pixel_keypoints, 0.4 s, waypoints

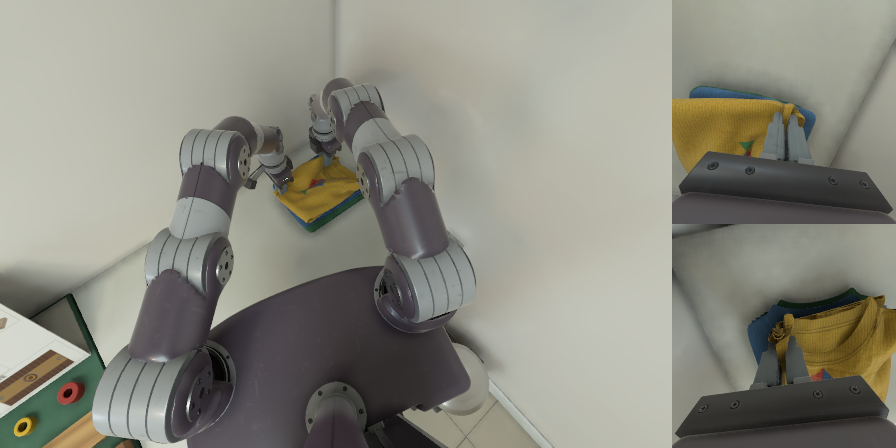R -32 -207 989, 0 43 90, 65 68 -32, 12. L -166 -109 937, 0 42 91, -63 -70 32, 8. Base. Camera 871, 0 -43 -90

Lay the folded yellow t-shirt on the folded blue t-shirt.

R489364505485395507494410502 L439410506442438508450451503 B500500500
